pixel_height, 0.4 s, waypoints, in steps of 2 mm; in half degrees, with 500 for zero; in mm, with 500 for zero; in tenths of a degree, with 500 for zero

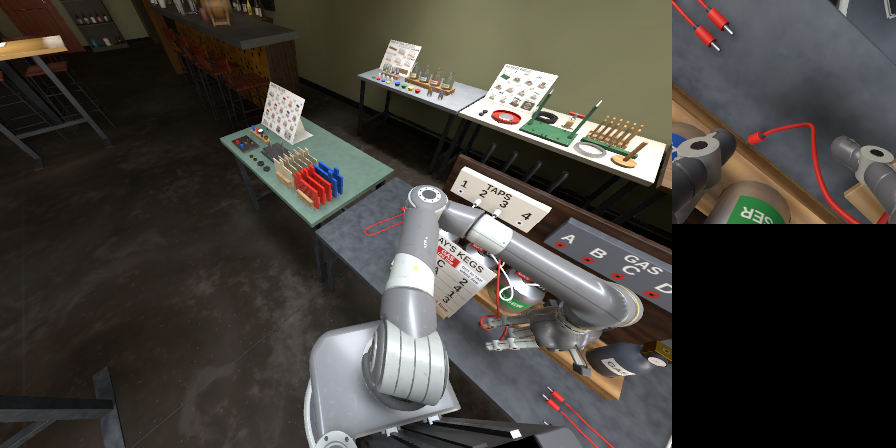R 570 721 145, 13 99 -7, -97 14 19, 76, tips 0 -50 176, 30 124 157, 0 49 178, -30 125 157. Base. Camera 1669, 0 77 64, 100 0 0

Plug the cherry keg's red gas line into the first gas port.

R528354468496528488500t500500500i500500500m500500500r500499501 B500500500
